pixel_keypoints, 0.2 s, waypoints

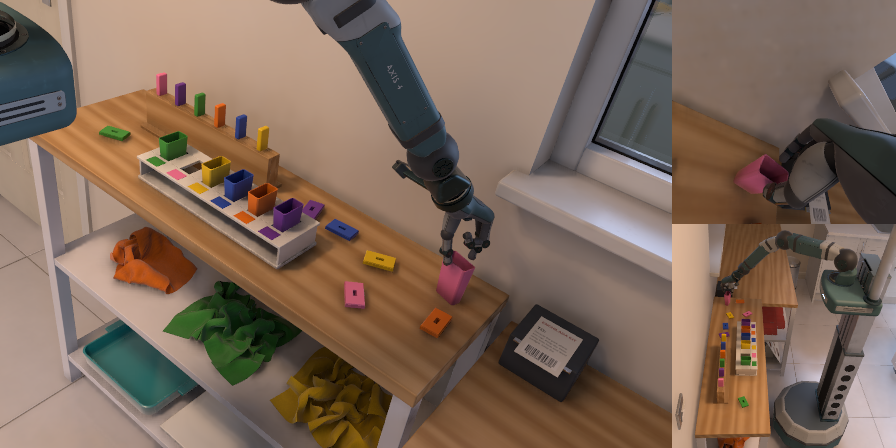R 215 54 1088, -10 86 50, 89 -14 43, 22, tips 15 21 125, 15 72 126, 6 44 74. Camera 737, 15 -80 -58

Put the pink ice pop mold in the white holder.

R636460506613554507630549504t500505500i500495500m500500500
